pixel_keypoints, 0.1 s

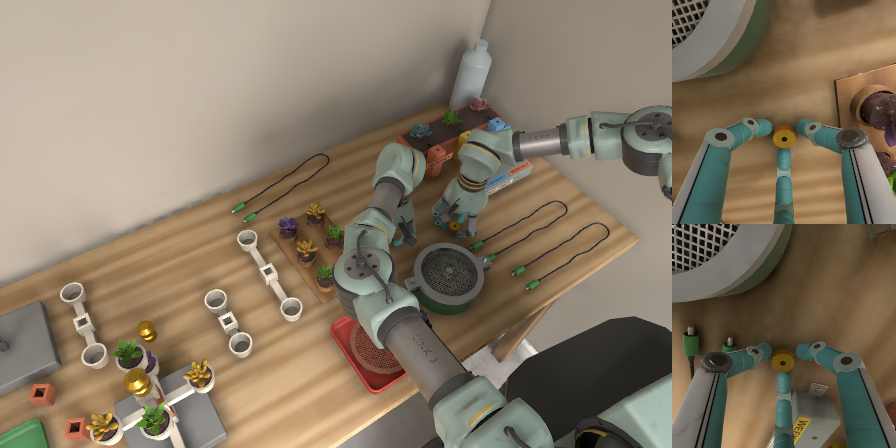R 278 3 1135, -3 60 80, -35 -76 55, 34, tips 0 -25 147, 21 12 147, -21 12 147. L 114 36 1102, -3 60 80, -65 59 -47, 33, tips 0 25 147, 21 -12 146, -22 -12 146. Base. Camera 918, 3 -60 -80

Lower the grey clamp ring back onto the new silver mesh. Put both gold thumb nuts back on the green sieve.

R630451500622512502613490498t500506500i495497500m504497500 L555472500543532502555512499t500495500i496502500m503502500 B500500500
